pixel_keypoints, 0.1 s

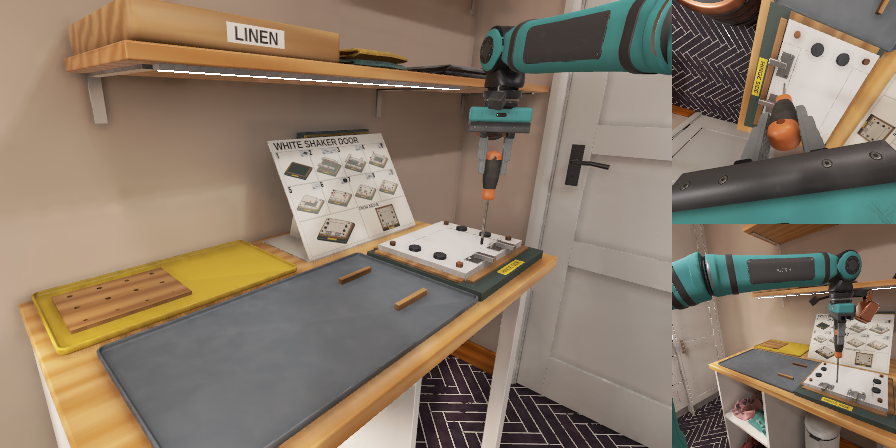R 324 -116 800, -2 95 30, -97 -9 23, 31. Base. Camera 352, 1 -95 -30

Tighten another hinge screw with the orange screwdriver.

R664325508664413526648415490 B500500500
